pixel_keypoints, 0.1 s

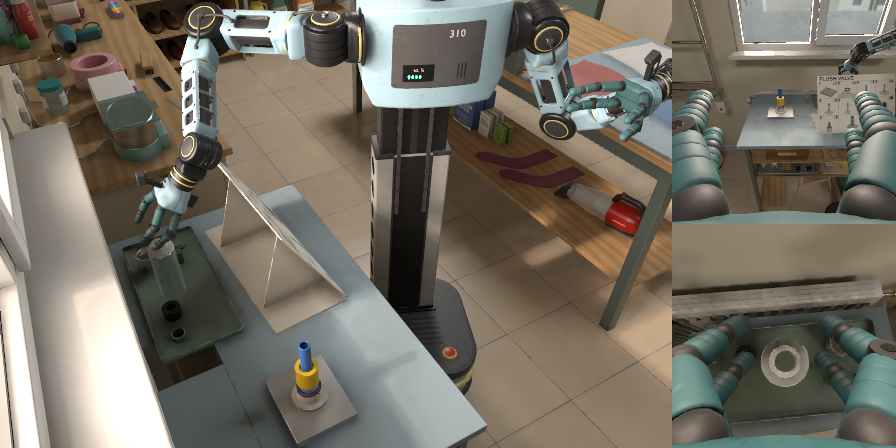R -410 14 1260, -59 75 30, -39 -59 70, 57, tips 19 -36 131, 19 36 131, -19 36 131, -19 -36 131. L 507 -213 1100, -88 38 -29, -46 -55 70, 112, tips 19 66 131, 19 -66 131, -19 -66 131, -19 66 131. Base. Camera 1015, -3 -76 -65

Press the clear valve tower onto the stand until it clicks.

R341447501317526500311492503t500500500i500500500m500500500r500499500 L806305500 B500500500
